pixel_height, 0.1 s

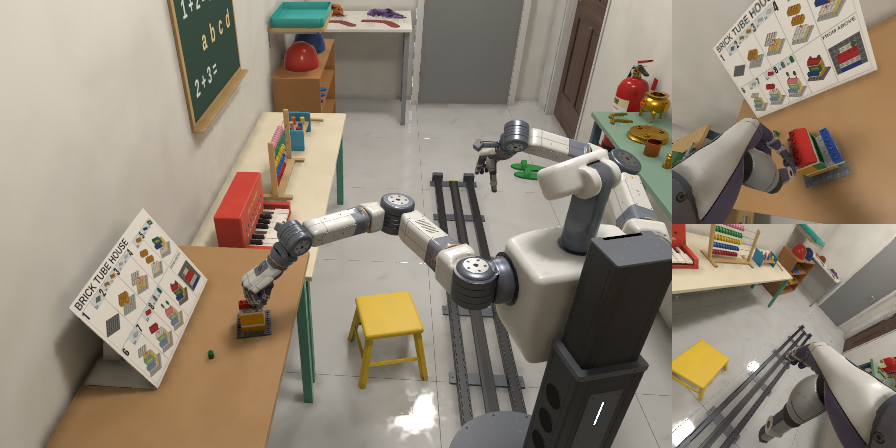R 458 841 1481, 0 100 0, -18 0 98, 96, tips 15 -12 123, 21 106 124, 4 106 125, -13 107 122, -28 104 102. L -228 969 1068, -2 100 -2, 95 2 30, 3, tips 16 -35 124, 16 -60 125, 7 -45 63, -10 -43 56, -22 -41 51. Base. Camera 1076, -1 56 83, 100 2 0

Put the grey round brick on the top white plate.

R485179234 L258301107497500499497t501489496i501510497m500500500r500500500l500500500 B500500500
